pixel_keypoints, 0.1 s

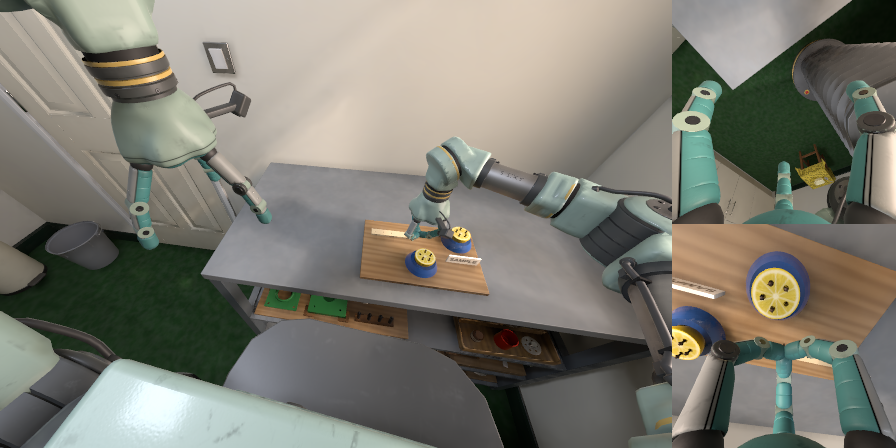R 229 32 629, 0 67 75, -92 -30 27, 0, tips 0 -7 133, 7 4 133, -7 4 132. L -181 -25 323, 0 67 74, 98 16 -15, 142, tips 0 82 147, 71 -41 147, -71 -41 147. Base. Camera 1428, 0 -67 -74

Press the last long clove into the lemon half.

R599486449589535454580531456t500506496i491494494m507496495 L327347499 B500500500
